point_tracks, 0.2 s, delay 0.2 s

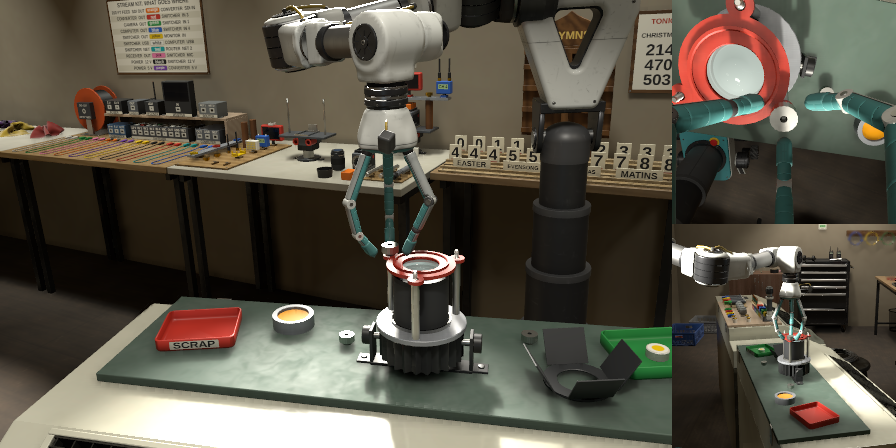R 80 30 927, 5 95 32, -82 -14 55, 42, tips 0 -27 199, 24 14 200, -24 14 200. Base. Camera 1364, -5 -95 -32
0: (386.8, 164.3, 0.889)
1: (407.6, 247.1, 0.910)
2: (370.8, 240.3, 0.945)
3: (0.000, -0.027, 0.199)
4: (0.024, 0.014, 0.200)
5: (-0.024, 0.014, 0.200)
base: (0.000, 0.000, 0.000)

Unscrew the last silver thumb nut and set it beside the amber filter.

0: (386.9, 164.3, 0.889)
1: (400.0, 245.7, 0.917)
2: (378.0, 241.6, 0.938)
3: (0.000, -0.014, 0.199)
4: (0.012, 0.007, 0.200)
5: (-0.012, 0.008, 0.200)
